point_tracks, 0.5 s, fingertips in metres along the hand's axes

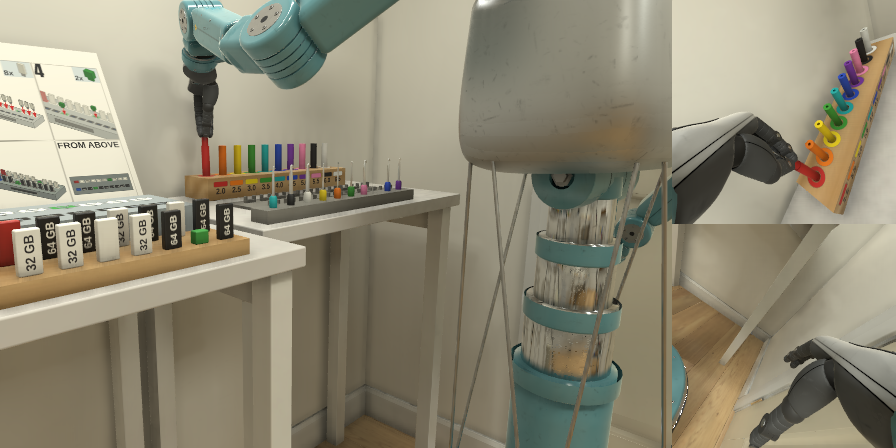R 524 182 1166, -3 98 20, -61 -17 78, 96, tips 15 -12 123, 21 106 124, 4 106 125. L -262 -188 1051, -3 97 22, 36 22 -91, 0, tips 15 -45 122, 23 -51 125, 6 -50 124. Base. Camera 962, 2 -98 -19
0: (576.0, 252.4, 1.142)
1: (595.4, 312.4, 1.121)
2: (545.8, 297.0, 1.211)
3 thumb: (0.015, -0.012, 0.123)
4 index: (0.021, 0.106, 0.124)
5 middle: (0.004, 0.106, 0.125)
10: (203.3, 67.9, 1.025)
11: (205.5, 130.2, 1.042)
12: (204.2, 129.6, 1.060)
13 thumb: (0.015, -0.045, 0.122)
14 index: (0.023, -0.051, 0.125)
15 middle: (0.006, -0.050, 0.124)
base: (0.000, 0.000, 0.000)

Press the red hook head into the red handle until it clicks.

0: (575.9, 252.4, 1.142)
1: (595.3, 312.4, 1.121)
2: (545.7, 297.0, 1.211)
10: (203.4, 71.6, 1.026)
11: (206.1, 133.9, 1.036)
12: (203.7, 132.9, 1.068)
13 thumb: (0.015, -0.032, 0.124)
14 index: (0.025, -0.062, 0.126)
15 middle: (0.006, -0.063, 0.126)
